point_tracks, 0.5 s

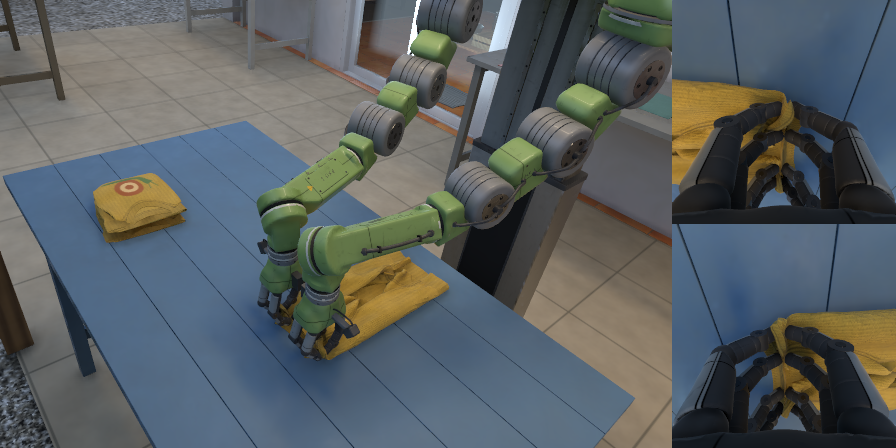R -101 182 1037, -3 81 58, 79 -34 51, 3, tips 18 -11 145, 18 8 144, -18 8 145, -18 -9 145. L -37 235 976, -9 76 64, -75 38 -55, 3, tips 18 11 145, 18 -8 144, -18 -8 144, -18 8 144. Base. Camera 775, 10 -81 -58
0: (283.7, 267.3, 0.967)
1: (280.9, 314.2, 1.031)
2: (290.2, 309.4, 1.043)
3: (0.018, -0.011, 0.145)
4: (0.018, 0.008, 0.144)
5: (-0.018, 0.008, 0.145)
6: (-0.018, -0.009, 0.145)
10: (319.9, 303.6, 0.899)
11: (311.1, 347.7, 0.969)
12: (320.2, 341.7, 0.982)
13: (0.018, 0.011, 0.145)
14: (0.018, -0.008, 0.144)
15: (-0.018, -0.008, 0.144)
16: (-0.018, 0.008, 0.144)
base: (0.000, 0.000, 0.000)

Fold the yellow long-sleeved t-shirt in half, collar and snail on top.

0: (284.8, 268.6, 0.973)
1: (283.1, 314.7, 1.038)
2: (291.2, 310.4, 1.048)
3: (0.018, 0.015, 0.129)
4: (0.018, -0.027, 0.120)
5: (-0.018, -0.028, 0.119)
6: (-0.018, 0.026, 0.120)
10: (321.8, 305.8, 0.904)
11: (313.8, 348.6, 0.976)
12: (321.7, 343.2, 0.987)
13: (0.018, -0.015, 0.129)
14: (0.018, 0.026, 0.120)
15: (-0.018, 0.025, 0.121)
16: (-0.018, -0.025, 0.121)
